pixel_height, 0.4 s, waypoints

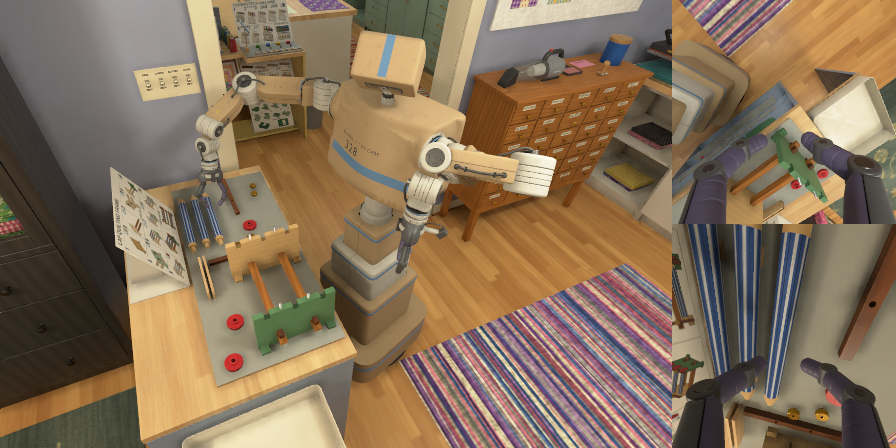R -452 1031 1192, -2 96 -28, 85 16 50, 35, tips 0 -26 146, 0 25 146. L 194 797 699, -13 99 -11, -18 -14 -97, 34, tips 0 26 146, 0 -25 147. Base. Camera 1116, 2 69 73, 100 -3 0

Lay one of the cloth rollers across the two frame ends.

R211205069497511499499t500500500 L399261320i500500500 B500500500
